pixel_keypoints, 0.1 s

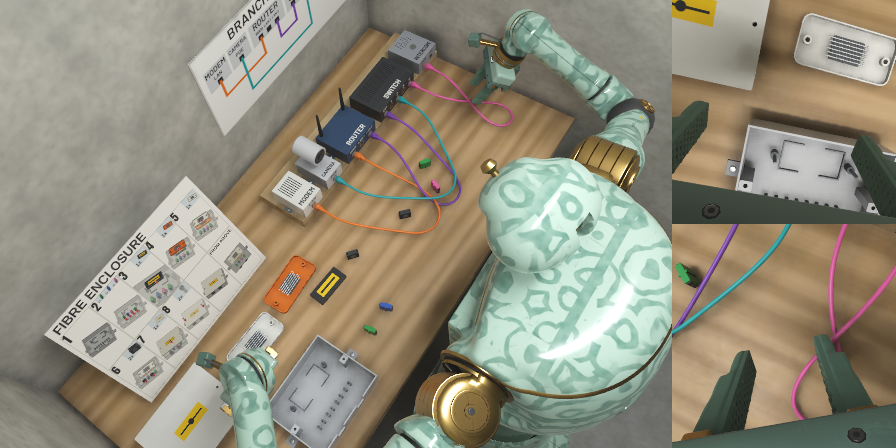R 343 -325 1419, -31 41 86, 1 -90 43, 46. L -168 312 1153, -11 30 95, 58 -76 30, 110. Base. Camera 1303, -11 -44 -89

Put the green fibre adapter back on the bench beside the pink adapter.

done
